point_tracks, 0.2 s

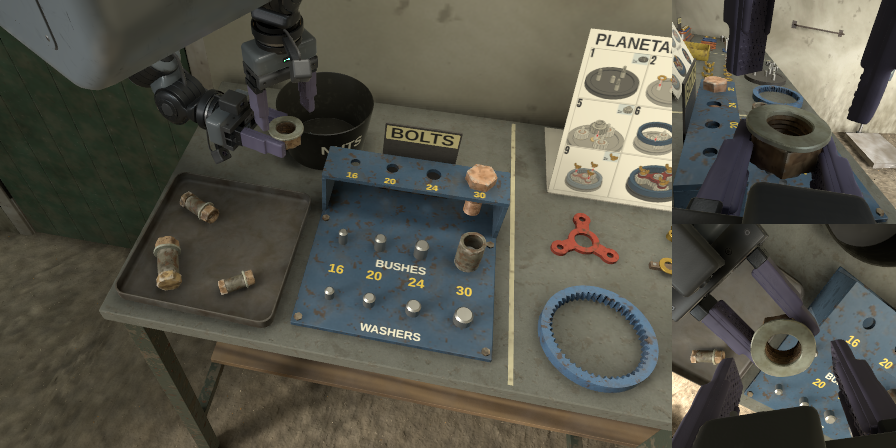R -79 -174 852, -1 62 78, 83 -43 34, 69. L -80 -140 897, 89 36 -28, -45 69 -56, 44. Base. Camera 804, 1 -62 -78
0: (277.8, 40.7, 0.758)
1: (258.0, 120.0, 0.837)
2: (308.6, 99.0, 0.868)
10: (223.2, 113.7, 0.930)
11: (275.0, 148.9, 0.879)
12: (295.2, 124.6, 0.915)
base: (0.000, 0.000, 0.000)

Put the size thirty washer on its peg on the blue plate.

0: (279.6, 55.6, 0.776)
1: (270.9, 127.0, 0.861)
2: (298.3, 115.6, 0.879)
10: (223.3, 113.6, 0.930)
11: (276.7, 146.9, 0.881)
12: (293.8, 126.3, 0.912)
